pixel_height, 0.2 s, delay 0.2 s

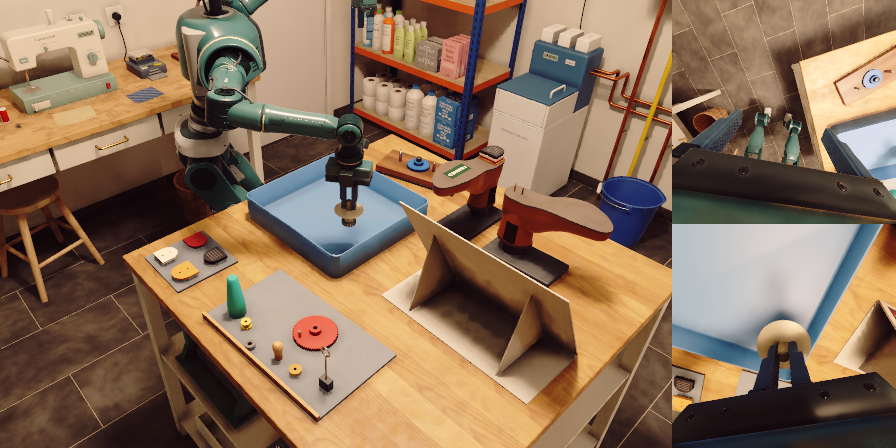R 31 827 1197, 0 100 0, 98 0 -22, 15. L 94 611 1896, 0 100 0, 20 0 -98, 110. Base. Camera 985, 0 60 80, 100 0 0

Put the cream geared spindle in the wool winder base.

R371186158500511499485 L364029374 B500500500
